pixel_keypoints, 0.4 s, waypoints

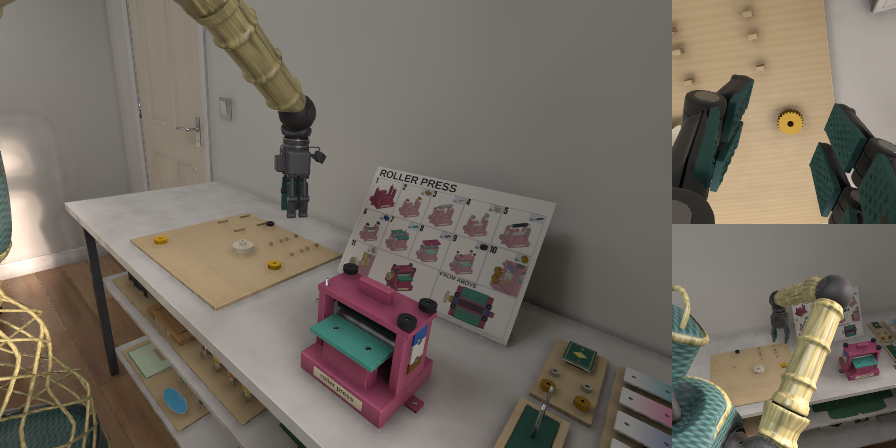R -107 -43 901, -7 94 34, 35 34 -87, 52. Base. Camera 442, 7 -93 -35

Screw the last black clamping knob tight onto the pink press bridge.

R443404647437460632449470651 B500500500
